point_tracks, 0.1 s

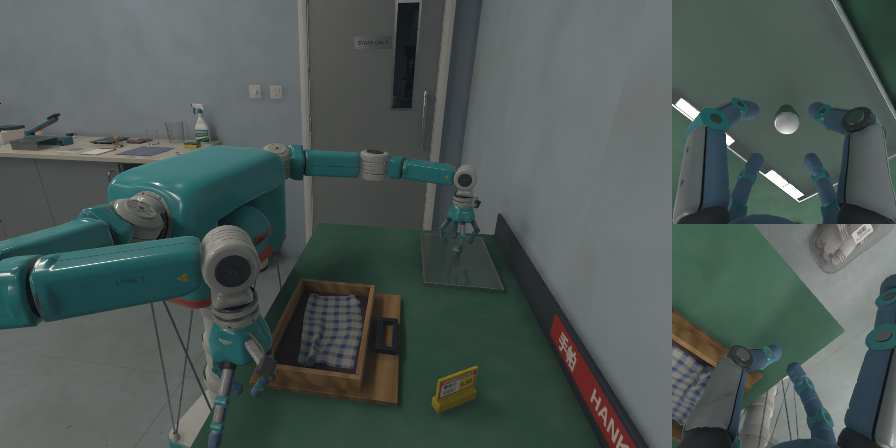R -131 240 546, 1 92 38, -98 -6 17, 12, tips 0 -13 123, 96 0 109, 0 13 123, -94 0 110. L 400 53 1224, 1 92 40, 100 3 -9, 65, tips 0 39 123, 40 0 123, 0 -40 123, -39 0 123. Base. Camera 604, 0 -92 -39
0: (236.8, 319.4, 0.500)
1: (256.3, 388.3, 0.543)
2: (235.5, 385.4, 0.548)
3: (0.000, -0.013, 0.123)
4: (0.096, 0.000, 0.109)
5: (0.000, 0.013, 0.123)
6: (-0.094, 0.000, 0.110)
10: (461.3, 205.0, 1.177)
11: (470.0, 239.6, 1.221)
12: (443.4, 238.7, 1.228)
13: (0.000, 0.039, 0.123)
14: (0.040, 0.000, 0.123)
15: (0.000, -0.040, 0.123)
16: (-0.039, 0.000, 0.123)
base: (0.000, 0.000, 0.000)

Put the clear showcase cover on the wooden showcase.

0: (236.8, 319.6, 0.500)
1: (256.3, 388.5, 0.543)
2: (235.3, 385.6, 0.548)
3: (0.000, -0.012, 0.123)
4: (0.097, 0.000, 0.108)
6: (-0.096, 0.000, 0.108)
10: (461.6, 211.9, 1.187)
11: (468.9, 245.9, 1.231)
12: (445.1, 245.1, 1.238)
13: (0.000, 0.034, 0.123)
14: (0.035, 0.000, 0.123)
15: (0.000, -0.035, 0.123)
16: (-0.034, 0.000, 0.123)
